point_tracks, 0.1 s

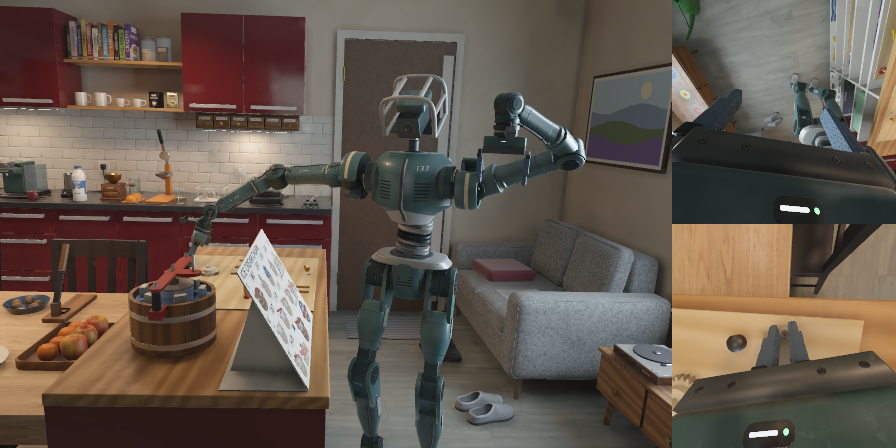R -588 137 1974, -43 90 8, -28 -21 94, 14. L 468 -126 1391, -3 98 20, -91 -11 39, 110. Base. Camera 564, 3 -98 -20
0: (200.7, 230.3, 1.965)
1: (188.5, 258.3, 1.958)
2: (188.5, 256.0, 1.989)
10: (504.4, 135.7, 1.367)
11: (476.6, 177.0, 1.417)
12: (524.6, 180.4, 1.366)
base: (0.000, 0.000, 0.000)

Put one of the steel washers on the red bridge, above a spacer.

0: (200.6, 229.2, 1.964)
1: (188.5, 256.8, 1.963)
2: (188.5, 255.4, 1.982)
10: (504.2, 135.5, 1.368)
11: (476.5, 176.9, 1.417)
12: (524.5, 180.2, 1.366)
